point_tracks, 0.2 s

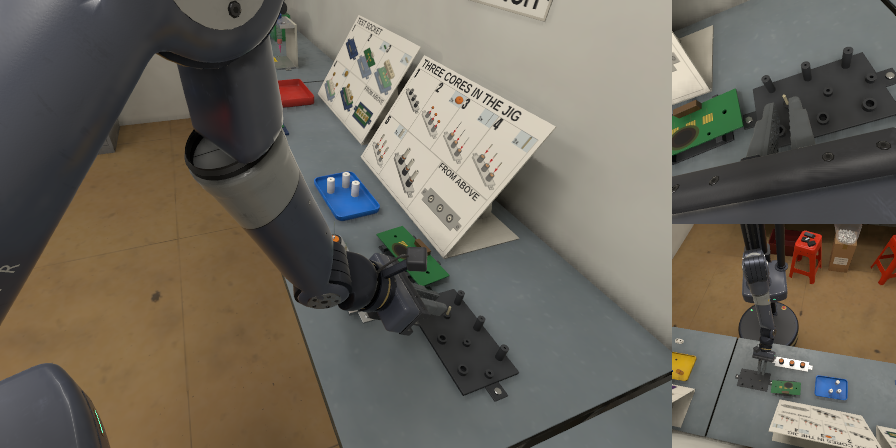R 155 125 574, 78 28 56, 30 62 -72, 14. Base. Camera 516, 3 -76 -64
0: (379.0, 288.0, 0.506)
1: (427.4, 293.6, 0.586)
2: (438.0, 310.1, 0.561)
base: (0.000, 0.000, 0.000)

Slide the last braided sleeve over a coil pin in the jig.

0: (386.2, 293.4, 0.519)
1: (433.2, 299.1, 0.597)
2: (442.5, 313.5, 0.576)
